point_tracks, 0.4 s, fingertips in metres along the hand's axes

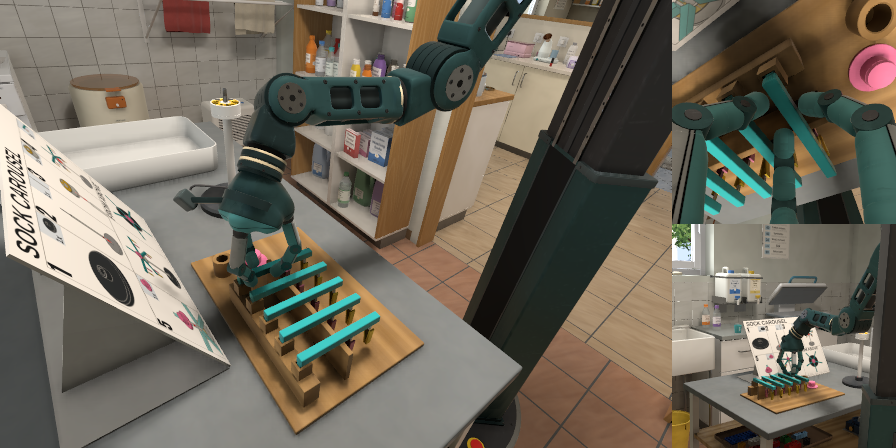R -116 67 546, -8 83 56, 38 -49 78, 28, tips 0 -23 153, 19 11 152, -19 11 152. Base. Camera 449, 9 -83 -56
0: (255.9, 199.3, 0.479)
1: (250.0, 276.9, 0.527)
2: (267.5, 258.2, 0.565)
3 thumb: (0.000, -0.023, 0.153)
4 index: (0.019, 0.011, 0.152)
5 middle: (-0.019, 0.011, 0.152)
base: (0.000, 0.000, 0.000)

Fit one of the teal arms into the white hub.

0: (256.2, 202.6, 0.482)
1: (253.1, 276.2, 0.536)
2: (264.8, 263.6, 0.562)
3 thumb: (0.000, -0.014, 0.153)
4 index: (0.012, 0.007, 0.153)
5 middle: (-0.013, 0.008, 0.152)
